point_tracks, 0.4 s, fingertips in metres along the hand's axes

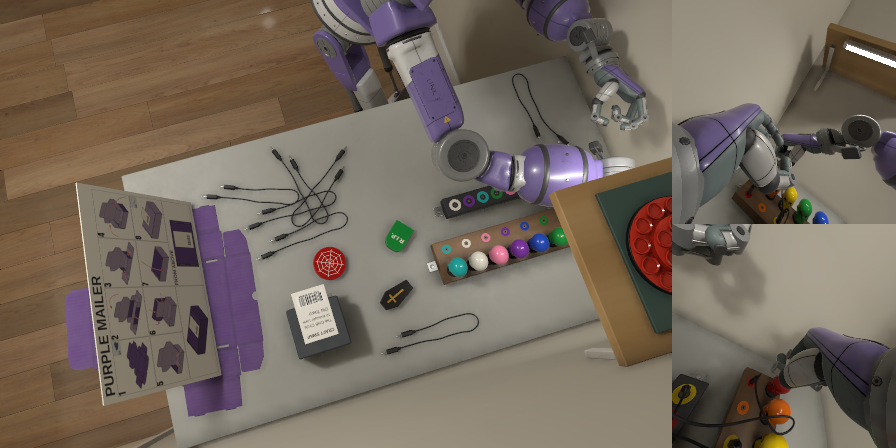R 627 -54 1098, 5 29 96, 99 -12 -2, 0, tips 35 65 102, 20 42 64, 5 40 64, -10 38 59. L 581 -198 1036, -30 95 5, -87 -30 38, 11, tips 18 -29 106, 18 -65 108, 6 -43 74, -10 -40 66. Base. Camera 1181, 1 -23 -97
0: (646.0, 178.6, 0.983)
1: (611.9, 199.2, 1.098)
2: (621.0, 198.2, 1.098)
3 thumb: (0.035, 0.065, 0.102)
4 index: (0.020, 0.042, 0.064)
5 middle: (0.005, 0.040, 0.064)
6 ring: (-0.010, 0.038, 0.059)
10: (630.7, 73.5, 1.029)
11: (603.6, 127.1, 1.041)
12: (619.5, 130.4, 1.030)
13 thumb: (0.018, -0.029, 0.106)
14 index: (0.018, -0.065, 0.108)
15 middle: (0.006, -0.043, 0.074)
16 ring: (-0.010, -0.040, 0.066)
base: (0.000, 0.000, 0.000)

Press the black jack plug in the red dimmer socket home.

0: (599.4, 158.5, 1.024)
1: (571.7, 178.7, 1.141)
2: (580.4, 177.6, 1.140)
4 index: (0.020, 0.041, 0.063)
5 middle: (0.006, 0.040, 0.064)
6 ring: (-0.010, 0.038, 0.058)
10: (630.7, 73.4, 1.029)
11: (603.7, 127.1, 1.041)
12: (619.4, 130.3, 1.029)
15 middle: (0.006, -0.044, 0.073)
